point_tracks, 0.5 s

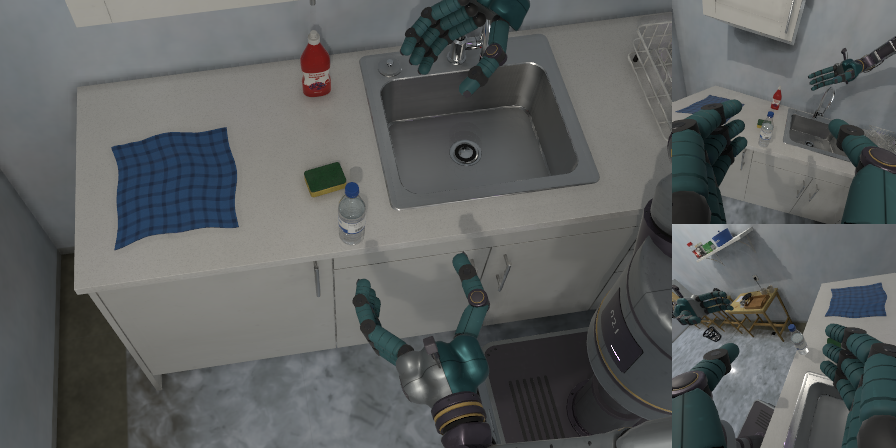R 222 -327 1626, -64 76 8, -50 -49 72, 148, tips 0 -95 232, 37 81 234, 0 81 234, -37 81 234. L 140 111 1407, -23 -78 58, 93 -36 -11, 149, tips 0 94 233, 37 -83 235, 0 -83 235, -37 -83 235. Camera 1666, -2 -49 -87
0: (478.7, 21.8, 1.616)
1: (465.8, 81.1, 1.566)
2: (418.2, 53.4, 1.686)
3: (0.000, -0.095, 0.232)
4: (0.037, 0.081, 0.234)
5: (0.000, 0.081, 0.234)
6: (-0.037, 0.081, 0.234)
10: (432.7, 341.9, 1.338)
11: (456.6, 268.0, 1.398)
12: (369.1, 300.2, 1.416)
13: (0.000, 0.094, 0.233)
14: (0.037, -0.083, 0.235)
15: (0.000, -0.083, 0.235)
16: (-0.037, -0.083, 0.235)

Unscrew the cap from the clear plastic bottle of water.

0: (455.6, 40.5, 1.586)
1: (440.1, 102.3, 1.563)
2: (419.8, 86.7, 1.677)
3: (0.000, -0.075, 0.232)
4: (0.037, 0.058, 0.234)
5: (0.000, 0.058, 0.234)
6: (-0.037, 0.058, 0.234)
10: (436.0, 322.7, 1.408)
11: (443.5, 257.0, 1.478)
12: (378.9, 285.7, 1.481)
13: (0.000, 0.076, 0.232)
14: (0.037, -0.067, 0.235)
15: (0.000, -0.067, 0.235)
16: (-0.037, -0.067, 0.235)
